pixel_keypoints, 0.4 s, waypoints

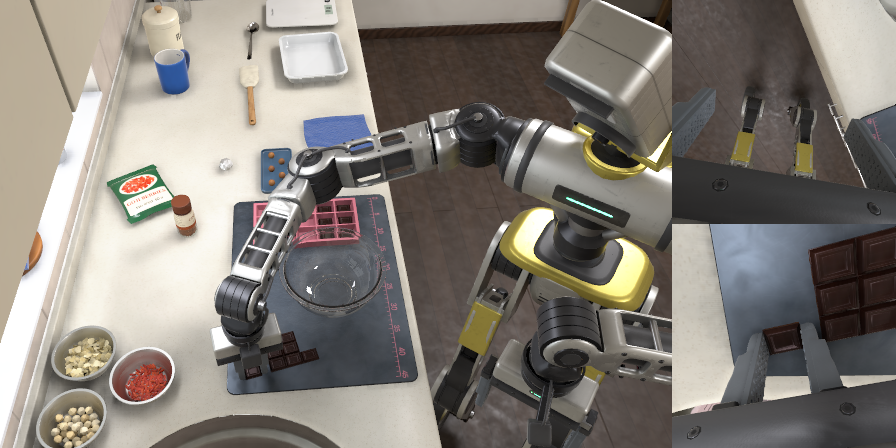R -149 257 1118, 0 68 73, 96 -22 20, 29. L 249 258 829, 0 68 73, -83 -41 38, 110. Base. Camera 1011, 0 -68 -73

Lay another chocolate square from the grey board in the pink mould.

R408646492402708494427698493 B500500500
